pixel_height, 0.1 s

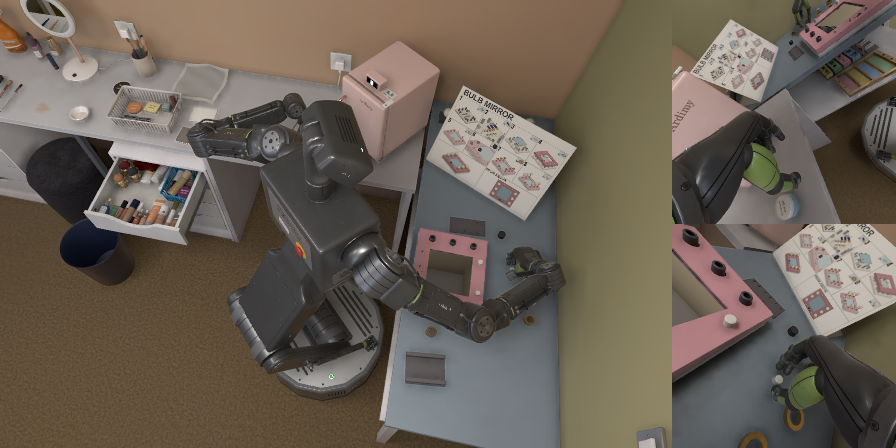R 579 1419 635, -1 100 4, -6 -4 100, 23, tips 15 28 124, 24 66 125, 7 65 125, -10 40 66, -21 39 60. L -28 1304 1021, 0 100 -1, -99 0 10, 37, tips 15 -12 124, 15 -82 125, 6 -44 74, -9 -41 66, -21 -39 60. Base. Camera 1441, 0 87 49, 100 0 0

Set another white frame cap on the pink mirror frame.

R512268013500500500501t500500500i499500500m500500500r500500500l500500500 L327151137t500500500m500500500r500500500l500500500 B500500500
